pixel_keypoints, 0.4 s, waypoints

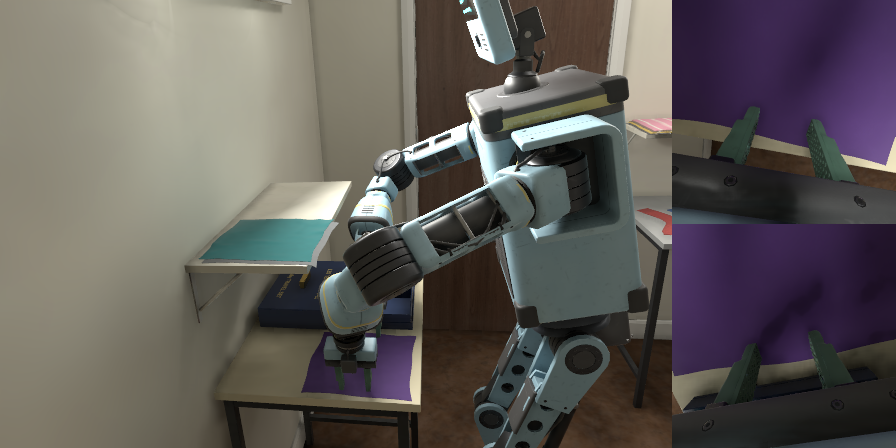R 83 288 1311, 5 98 21, -98 1 19, 50. L 43 365 1118, 10 88 47, 98 -2 -19, 50. Base. Camera 751, -8 -93 -35

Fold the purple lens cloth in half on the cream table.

R528597501 L513678501
